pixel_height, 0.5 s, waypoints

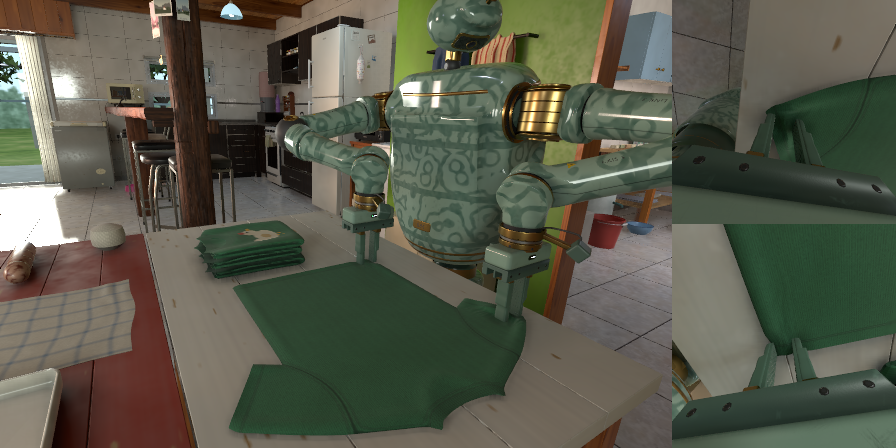R 77 324 808, 0 100 0, -87 0 -49, 23. L 304 324 573, 1 100 -1, -86 0 -51, 26. Base. Camera 338, 1 29 96, 100 -2 0

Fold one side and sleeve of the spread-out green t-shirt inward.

R364258012500500500494 L506311013499500501493 B500500500
